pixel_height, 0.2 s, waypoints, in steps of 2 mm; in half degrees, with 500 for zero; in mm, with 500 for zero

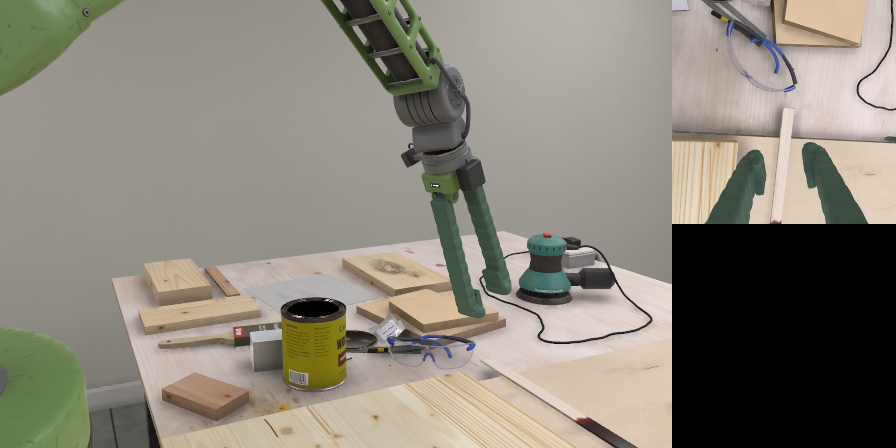R 223 317 953, 30 94 18, 73 -35 58, 44. Camera 1345, 0 21 98, 100 1 0

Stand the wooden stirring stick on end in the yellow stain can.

R494304502510506513500
